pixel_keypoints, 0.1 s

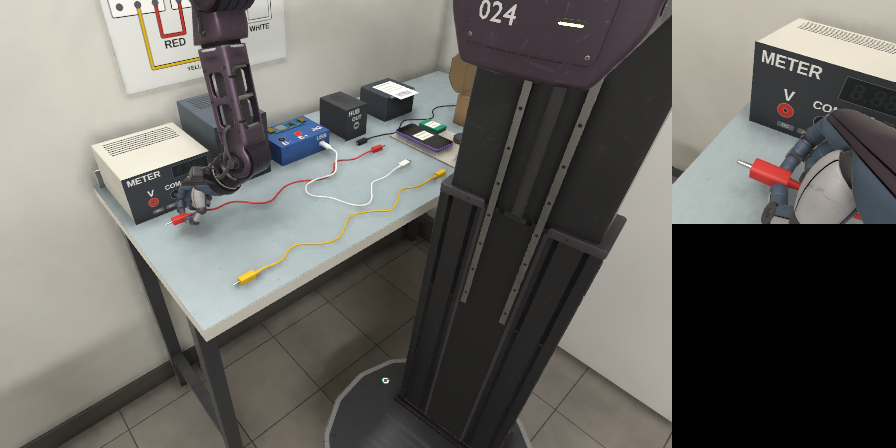R -288 -7 824, -39 87 29, -64 -49 59, 2, tips 15 28 90, 15 49 92, 6 36 55, -8 34 50, -18 33 45. Base. Camera 1322, 2 -78 -62

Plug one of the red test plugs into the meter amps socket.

R368408500351496502348490498t500505498i500495498m500500498r500501499l500501498 B500500500
